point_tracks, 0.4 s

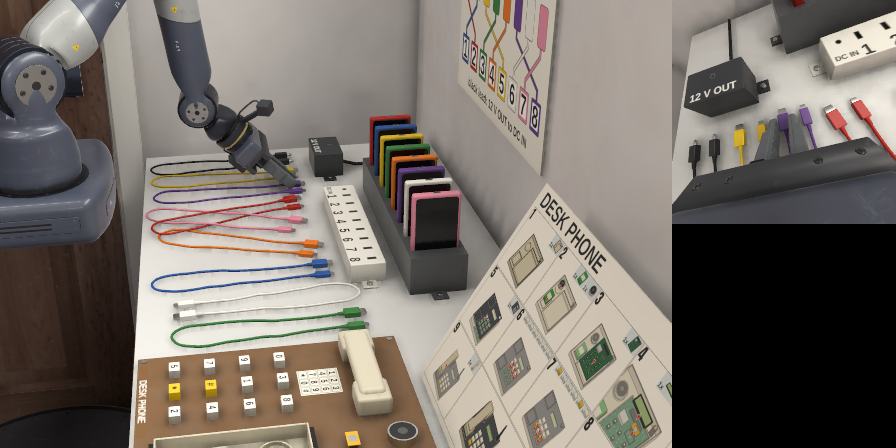R -89 -85 1796, 71 58 40, 14 44 -89, 15. Base. Camera 1535, -1 -90 -44
0: (240.3, 138.7, 1.748)
1: (286.9, 174.3, 1.812)
2: (288.7, 181.8, 1.781)
base: (0.000, 0.000, 0.000)

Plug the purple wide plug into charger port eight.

0: (240.3, 127.3, 1.734)
1: (287.8, 164.7, 1.792)
2: (288.9, 168.9, 1.774)
